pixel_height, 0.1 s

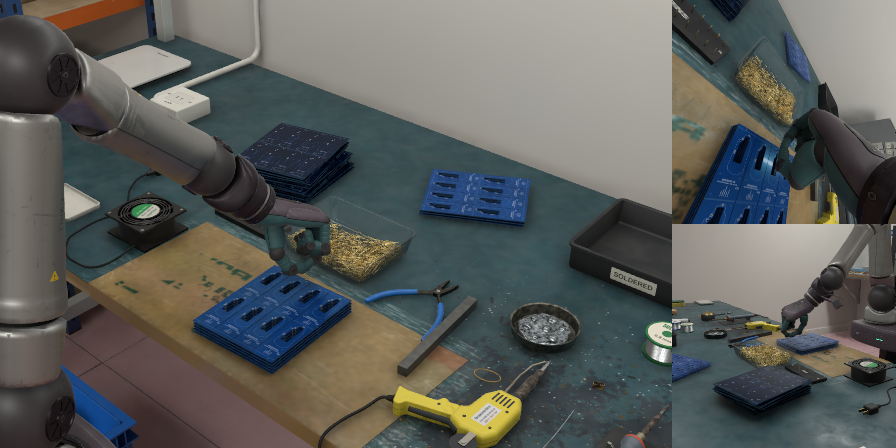R -44 777 1115, 25 94 -24, 75 -3 66, 0, tips 18 40 107, 19 50 108, 7 45 63, -10 43 56, -22 42 51. Base. Camera 821, 0 53 85, 100 1 0

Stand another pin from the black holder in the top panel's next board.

R311275043501500500500t504521484i505480483m500500500r500500500l500500500 B500500500
